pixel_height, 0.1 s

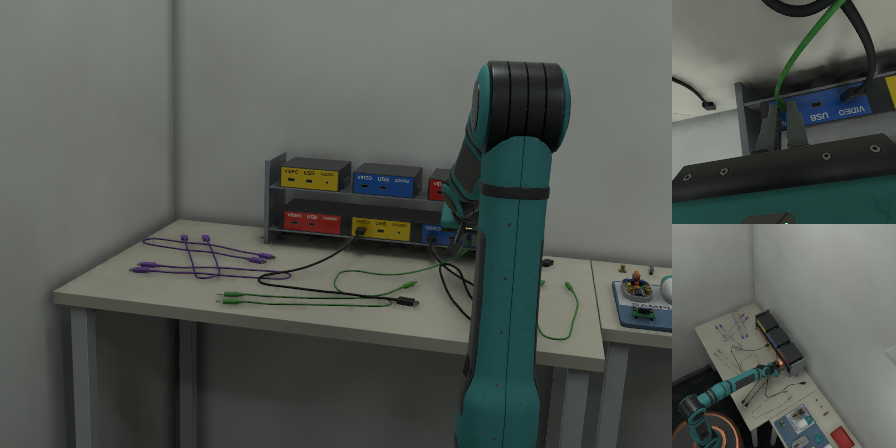R 309 495 1824, 18 64 75, -97 0 23, 9. Camera 565, 1 25 97, 100 -4 0

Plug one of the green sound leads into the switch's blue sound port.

R469237070500500500491
